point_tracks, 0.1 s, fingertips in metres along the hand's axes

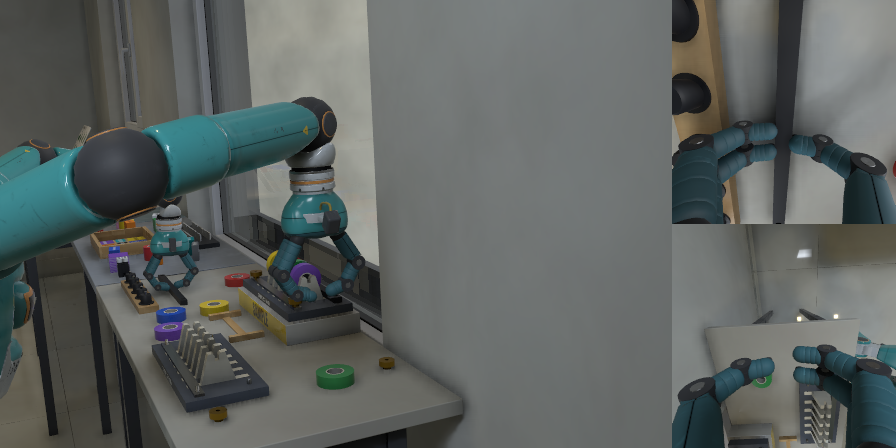R -21 101 1079, 6 98 18, -93 12 -36, 17, tips 0 -18 130, 12 16 130, -12 16 130. L -391 158 1907, 2 99 17, 92 -8 38, 11, tips 0 13 127, 12 -14 129, -12 -14 129. Base. Camera 487, -6 -98 -18
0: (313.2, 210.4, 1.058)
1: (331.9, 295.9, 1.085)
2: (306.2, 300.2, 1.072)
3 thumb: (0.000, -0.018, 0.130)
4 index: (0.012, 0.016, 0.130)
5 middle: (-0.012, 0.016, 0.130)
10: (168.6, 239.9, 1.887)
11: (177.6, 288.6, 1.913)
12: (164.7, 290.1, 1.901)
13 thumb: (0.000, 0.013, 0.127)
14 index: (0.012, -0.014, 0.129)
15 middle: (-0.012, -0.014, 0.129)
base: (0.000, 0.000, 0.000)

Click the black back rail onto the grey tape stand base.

0: (313.3, 210.4, 1.058)
1: (332.0, 295.8, 1.086)
2: (306.1, 300.2, 1.072)
3 thumb: (0.000, -0.017, 0.130)
10: (168.7, 240.3, 1.887)
11: (175.3, 289.3, 1.911)
12: (167.0, 290.2, 1.903)
13 thumb: (0.000, -0.009, 0.111)
14 index: (0.012, 0.006, 0.118)
15 middle: (-0.012, 0.006, 0.118)
